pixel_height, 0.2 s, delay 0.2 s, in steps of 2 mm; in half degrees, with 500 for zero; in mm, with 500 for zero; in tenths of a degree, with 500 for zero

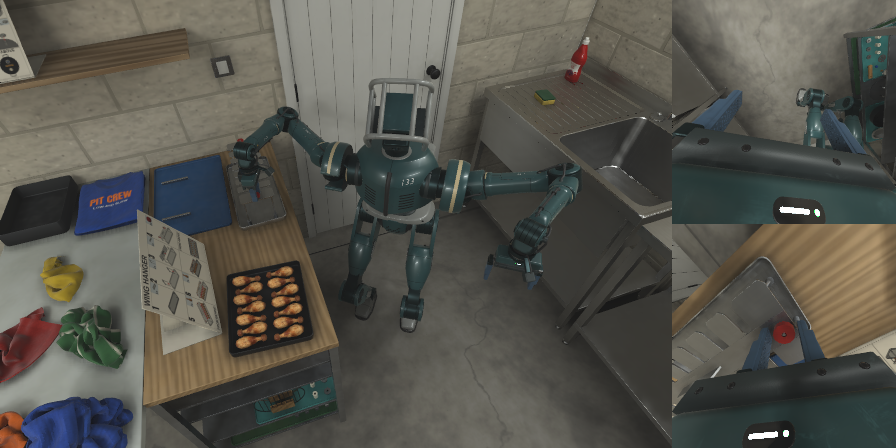R -369 1019 1114, -1 100 1, -5 1 -100, 37. L 447 972 651, 0 100 0, -95 0 32, 110. Base. Camera 1998, -4 73 68, 100 6 0

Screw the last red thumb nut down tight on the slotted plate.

R255193490500403499500 B500500500
